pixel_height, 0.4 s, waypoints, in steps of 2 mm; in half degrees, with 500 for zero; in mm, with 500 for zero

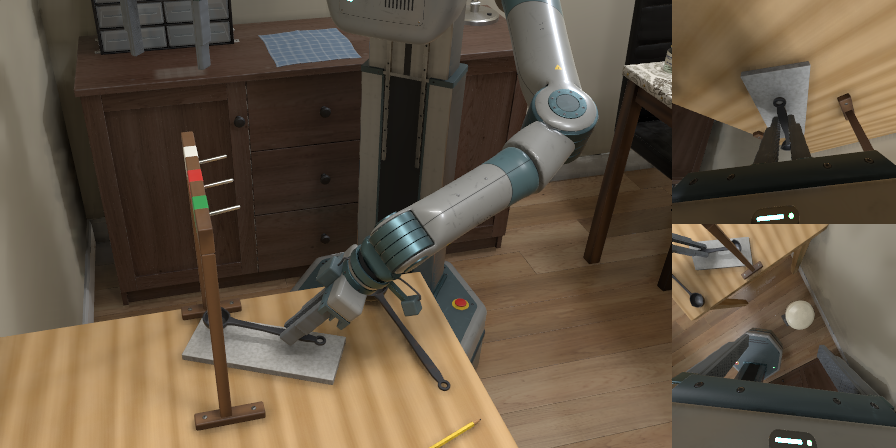R -283 479 1203, 0 100 0, -91 0 42, 128. L -63 802 859, -62 78 13, -21 0 -98, 16. Camera 1636, 0 57 82, 100 -1 0

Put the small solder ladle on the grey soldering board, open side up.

R169053579 L291341405500500500485
